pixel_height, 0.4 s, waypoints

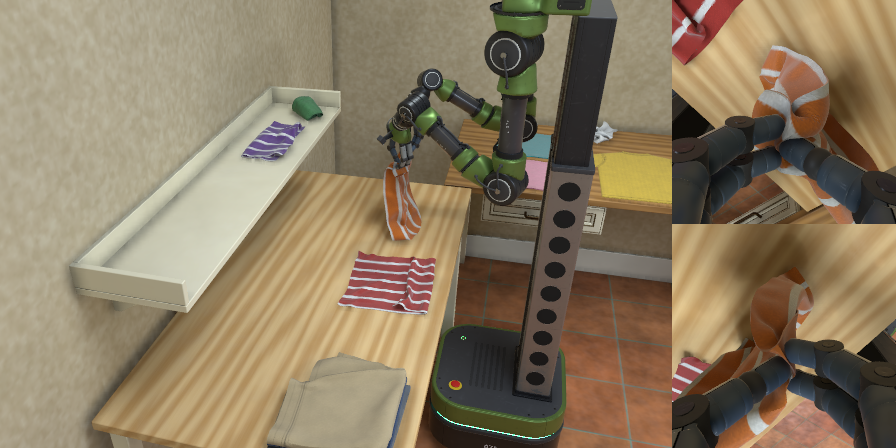R 226 908 2028, -3 99 -11, 90 7 44, 0, tips 0 -5 142, 12 8 145, -12 7 145. L 181 892 1873, 3 99 11, -54 -7 84, 0, tips 0 6 141, 12 -8 144, -12 -8 144. Base. Camera 1182, -1 51 86, 100 2 0

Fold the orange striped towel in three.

R402149265505505502500t500515492i500487494m500485493 L392165281497495504500t500486492i500514494m500513494 B500500500
